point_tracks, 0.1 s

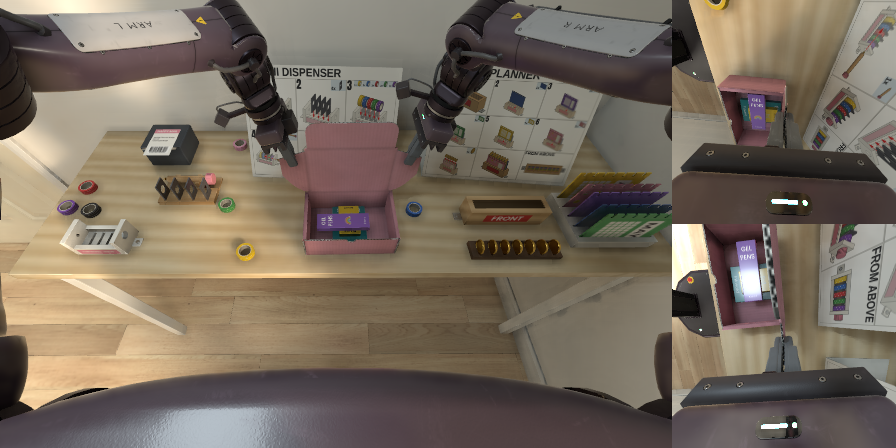R 170 -152 645, -26 54 80, -1 -83 56, 2. L -101 -148 643, 26 54 80, -2 -83 56, 2. Base. Head 0 56. Camera 639, 0 -55 -83
0: (437.1, 112.5, 0.549)
1: (409.4, 160.6, 0.639)
2: (407.9, 153.9, 0.651)
10: (267.7, 114.5, 0.547)
11: (291.6, 155.5, 0.649)
12: (290.9, 162.2, 0.637)
base: (0.000, 0.000, 0.000)
head: (-0.001, 0.977)

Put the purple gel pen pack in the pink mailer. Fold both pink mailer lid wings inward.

0: (437.8, 114.0, 0.546)
1: (409.2, 161.0, 0.638)
2: (408.5, 154.9, 0.649)
10: (267.6, 116.0, 0.544)
11: (291.3, 156.5, 0.647)
12: (291.4, 162.7, 0.636)
head: (0.001, 0.977)
